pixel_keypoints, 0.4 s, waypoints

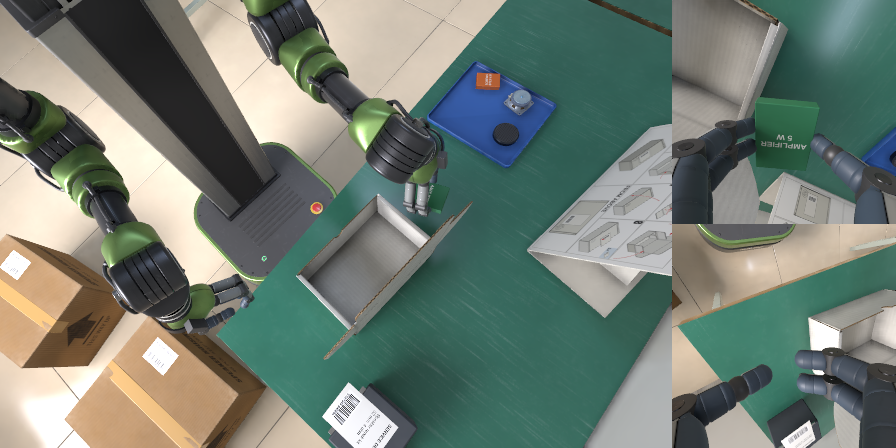R -182 154 732, 52 15 84, 65 -71 -27, 20, tips 0 -19 129, 12 18 131, -12 18 130. L 178 -62 758, 27 46 85, 41 -85 33, 50, tips 0 34 145, 12 -33 146, -12 -33 146. Base. Camera 846, -11 -32 -94

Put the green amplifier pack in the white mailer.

R350623500396632501410609499t500500500i500500500m500499500 L556488476570512478552543496t500492499i500508499m500507499 B500500500
